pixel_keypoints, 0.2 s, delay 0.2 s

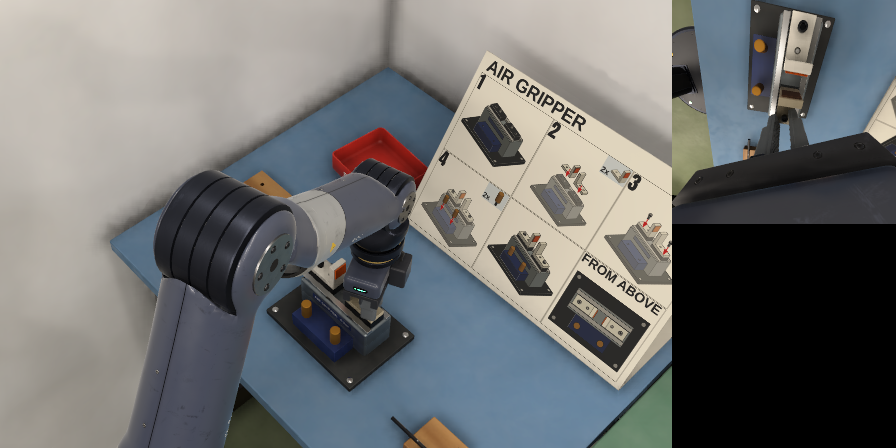R 49 109 1224, -1 64 77, 35 -72 60, 16. Base. Camera 1915, 1 -64 -77

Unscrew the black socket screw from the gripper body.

R538537500522623506547613494 B500500500
